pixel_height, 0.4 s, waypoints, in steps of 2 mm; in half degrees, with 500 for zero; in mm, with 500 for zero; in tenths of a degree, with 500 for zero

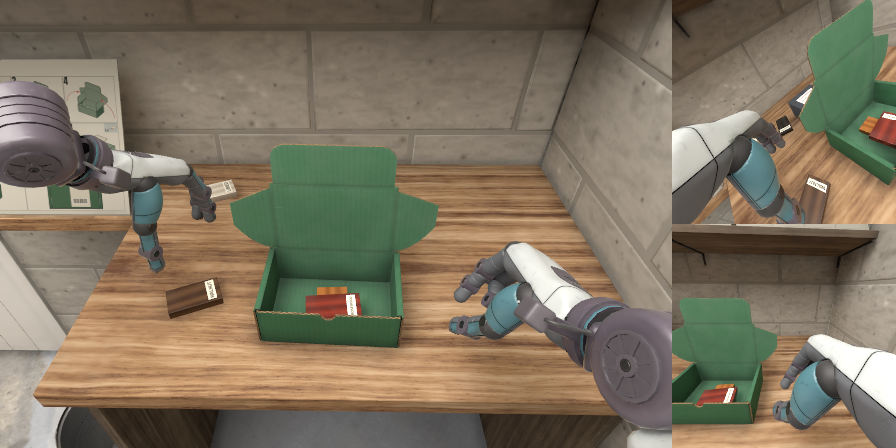R 158 435 346, -47 83 30, 33 -15 93, 11, tips 21 36 153, 23 80 155, 9 54 93. L -240 437 491, 8 100 -4, -36 0 -93, 99, tips 22 2 154, 30 -117 155, 6 -117 155. Base. Camera 1379, -1 65 76, 100 1 0

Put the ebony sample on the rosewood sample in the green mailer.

R464307472500500500500t500500500i500500500m500501499 L215191468501500500499t500499500i500500500m500500500 B500500500
